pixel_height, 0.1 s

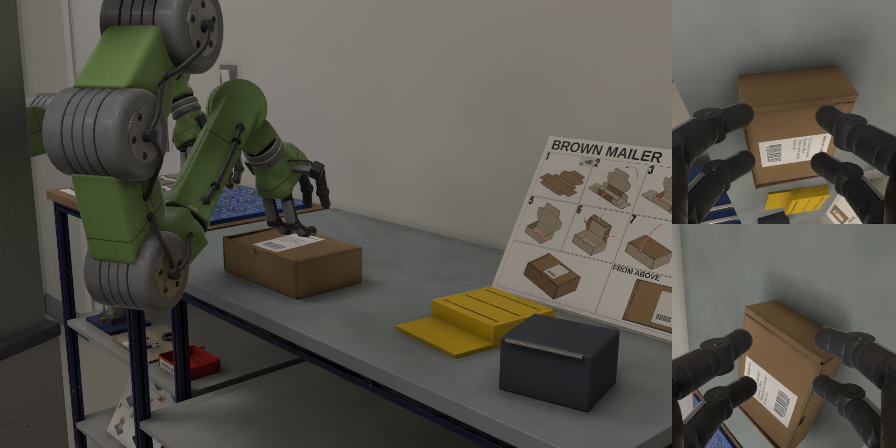R -48 298 1323, 38 74 55, -40 67 -63, 40, tips 18 -28 147, 18 28 146, -18 28 147, -18 -28 146. L -231 300 1604, 41 89 -19, 74 -21 63, 40, tips 18 28 147, 18 -28 147, -18 -28 147, -18 28 146. Base. Camera 462, 0 23 97, 100 1 0

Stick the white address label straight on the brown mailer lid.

done
